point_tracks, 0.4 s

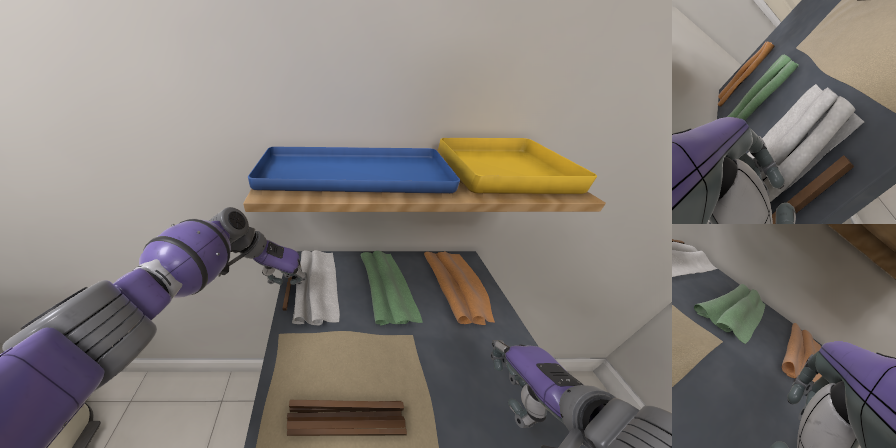R 286 277 442, 0 70 72, 0 -72 70, 25, tips 16 19 106, 17 74 108, 6 43 74, -10 40 66. L -127 155 676, 0 70 71, -100 0 0, 8, tips 17 -30 106, 18 -64 108, 7 -44 74, -10 -40 66. Base. Head 0 36. Camera 542, 0 -81 -58
0: (542.3, 363.3, 0.357)
1: (508.4, 400.6, 0.427)
2: (496.6, 370.6, 0.458)
3: (0.016, 0.019, 0.106)
4: (0.017, 0.074, 0.108)
5: (0.006, 0.043, 0.074)
6: (-0.010, 0.040, 0.066)
10: (279.2, 253.8, 0.591)
11: (280.9, 282.3, 0.676)
12: (291.8, 282.3, 0.676)
13: (0.017, -0.030, 0.106)
14: (0.018, -0.064, 0.108)
15: (0.007, -0.044, 0.074)
16: (-0.010, -0.040, 0.066)
base: (0.000, 0.000, 0.000)
head: (0.002, 0.622)

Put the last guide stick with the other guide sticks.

0: (542.2, 363.7, 0.356)
1: (508.2, 400.9, 0.427)
2: (496.4, 370.8, 0.458)
6: (-0.010, 0.041, 0.065)
10: (280.7, 259.0, 0.603)
11: (282.1, 286.0, 0.689)
12: (292.6, 286.0, 0.689)
13: (0.018, -0.030, 0.106)
14: (0.018, -0.063, 0.108)
16: (-0.010, -0.040, 0.065)
head: (0.004, 0.622)
